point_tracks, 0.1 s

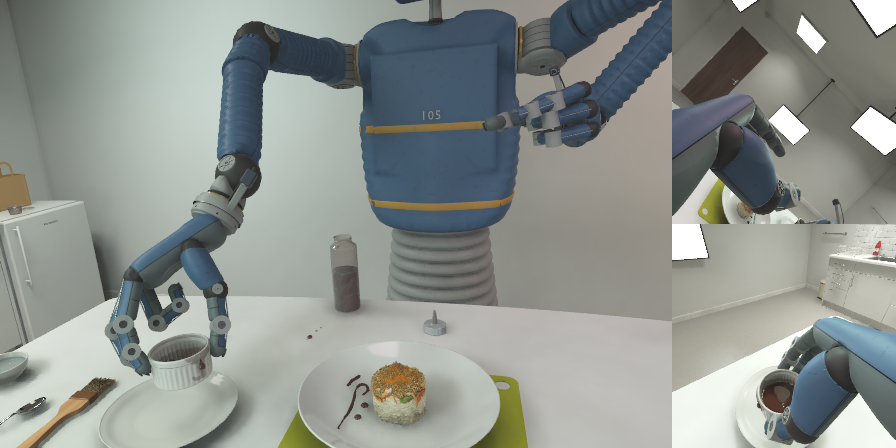R -238 191 716, 23 94 -24, -94 16 -30, 80, tips 27 20 198, 41 126 199, 11 125 200, -18 69 90. L 312 -190 853, -95 24 -20, -21 -2 98, 35, tips 27 -33 198, 27 -117 200, 11 -70 120, -18 -65 107. Camera 447, -7 -96 -25
0: (165.9, 272.5, 0.744)
1: (211.3, 341.6, 0.731)
2: (142.8, 357.3, 0.701)
3: (0.027, 0.020, 0.198)
4: (0.041, 0.126, 0.199)
5: (0.011, 0.125, 0.200)
6: (-0.018, 0.069, 0.090)
10: (565.3, 105.2, 0.877)
11: (500.0, 120.5, 0.880)
12: (517.1, 114.6, 0.826)
13: (0.027, -0.033, 0.198)
14: (0.027, -0.117, 0.200)
15: (0.011, -0.070, 0.120)
16: (-0.018, -0.065, 0.107)

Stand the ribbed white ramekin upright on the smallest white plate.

0: (162.1, 279.7, 0.735)
1: (197.9, 353.8, 0.713)
2: (138.4, 364.1, 0.697)
3: (0.028, 0.038, 0.197)
4: (0.041, 0.118, 0.199)
5: (0.010, 0.116, 0.198)
10: (565.4, 105.1, 0.876)
11: (500.0, 120.4, 0.880)
12: (517.1, 114.4, 0.826)
13: (0.026, -0.032, 0.198)
14: (0.027, -0.116, 0.200)
15: (0.011, -0.070, 0.119)
16: (-0.018, -0.065, 0.106)
